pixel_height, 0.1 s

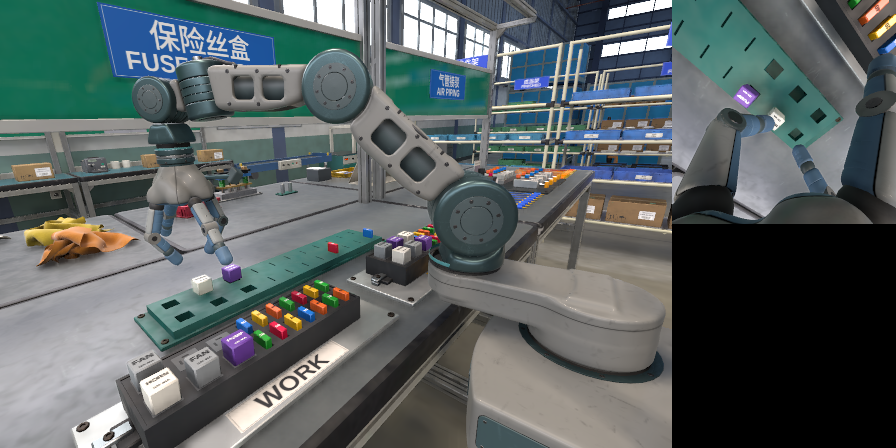R -275 209 561, 1 100 0, -68 0 -74, 41, tips 0 -30 157, 124 0 138, 0 30 158, -124 0 138. Base. Camera 326, -1 29 96, 100 4 0

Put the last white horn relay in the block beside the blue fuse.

R197262086500500500499t500499500i500500500m500500500r500500500 B500500500
